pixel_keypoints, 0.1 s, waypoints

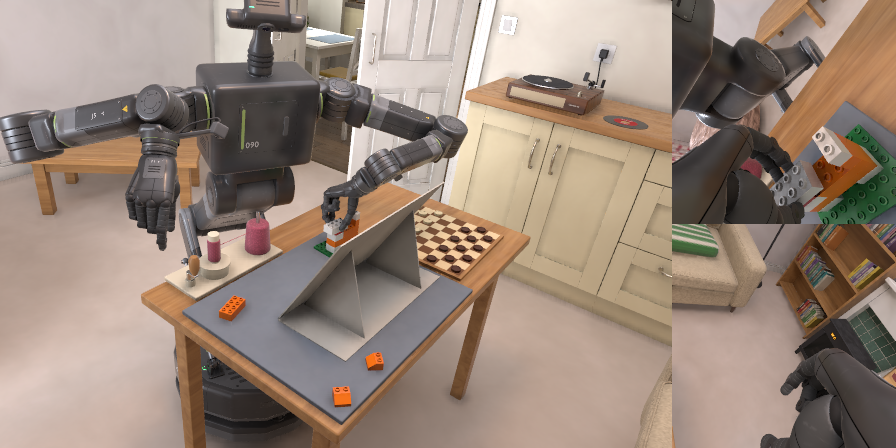R -303 18 929, -8 87 49, 5 50 -87, 29, tips 15 16 124, 15 77 126, 6 43 74, -10 40 66, -21 39 59. L 0 -3 1407, -25 92 31, 71 39 -58, 26, tips 16 -24 124, 24 -66 125, 6 -66 125, -10 -43 56, -22 -42 51. Base. Camera 785, 8 -87 -49

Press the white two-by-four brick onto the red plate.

R325422500334504498327522503t499499500i500500500m500500499r500500500l501499499 L511434499506502498492490501t500501500i500499500m500499500r500500500l500501501 B500500500
